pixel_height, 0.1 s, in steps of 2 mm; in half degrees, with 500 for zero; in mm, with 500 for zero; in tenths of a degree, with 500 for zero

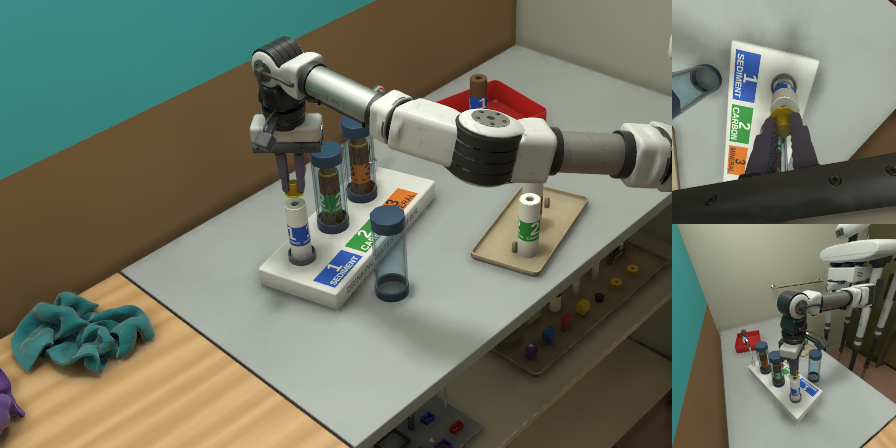R -145 901 1358, -1 100 1, -100 -1 10, 14. Base. Camera 1949, -5 59 81, 100 8 0

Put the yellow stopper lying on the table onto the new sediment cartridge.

R292183523500500500486 B500500500
